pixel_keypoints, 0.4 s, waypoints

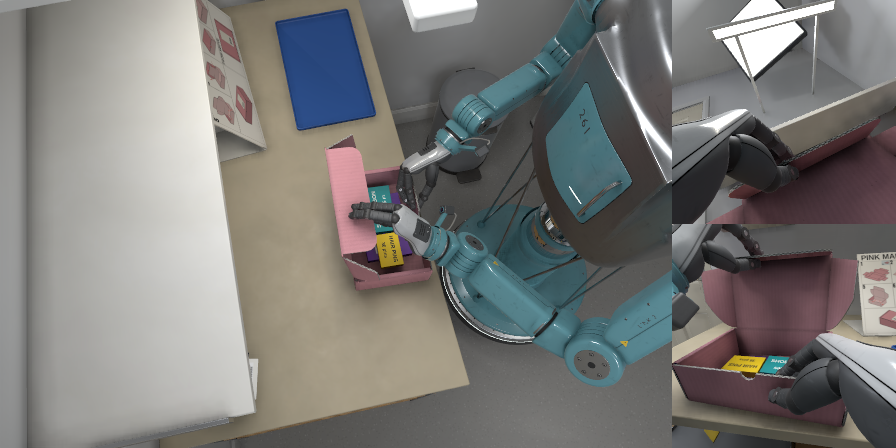R 175 -48 1171, -7 91 40, -99 -3 -10, 0, tips 16 39 124, 23 51 125, 4 52 125. L 42 -22 977, -93 -18 31, 24 31 92, 0, tips 14 -38 124, 21 -52 126, 4 -54 126. Base. Camera 1135, -2 -35 -94

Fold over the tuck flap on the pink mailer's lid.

R584388500582467500573466500t500499500i500501500m500501500 L592486463532476486526470482t500503500i500498500m500496501 B500500500
